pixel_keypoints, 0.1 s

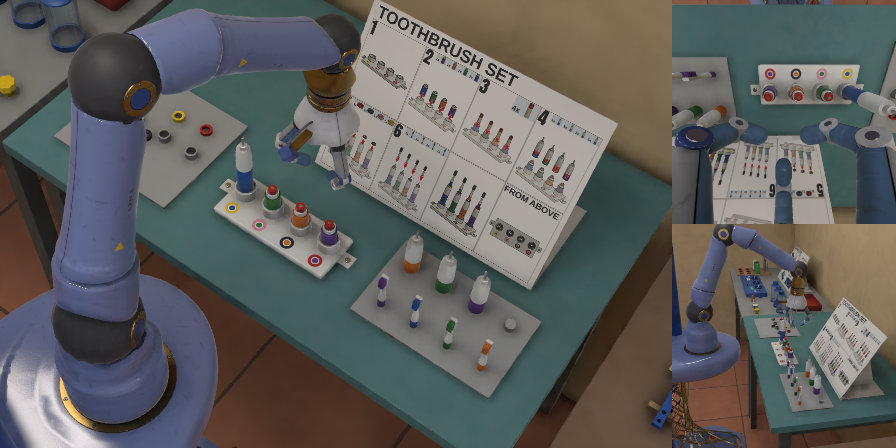R -17 -86 1471, -5 57 82, -41 -76 51, 38, tips 0 -27 132, 23 13 133, -24 13 133. Base. Camera 2186, 4 -57 -82

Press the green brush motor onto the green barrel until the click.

R526357493529460492512413494i500500500m501500500 B500500500
